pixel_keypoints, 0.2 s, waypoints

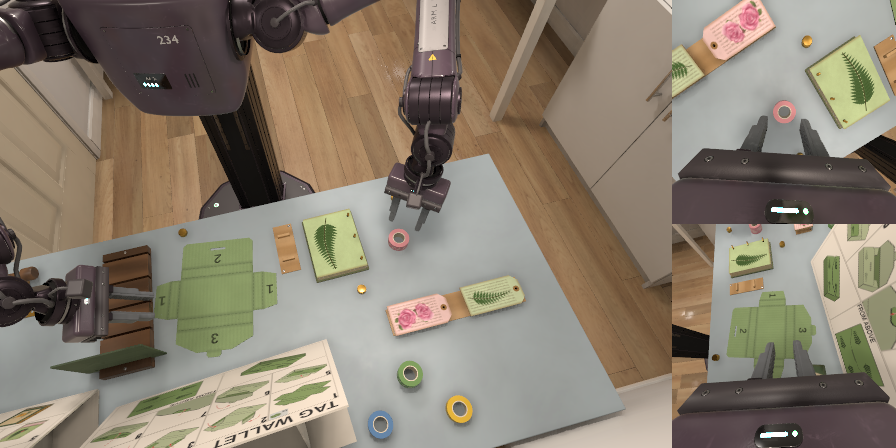R -334 144 719, 59 20 78, 20 90 -39, 26. L 146 -10 854, -9 63 77, -92 -36 19, 46. Base. Camera 849, -4 -47 -88

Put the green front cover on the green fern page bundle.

R193657460276635465277675463 L583430500 B500500500
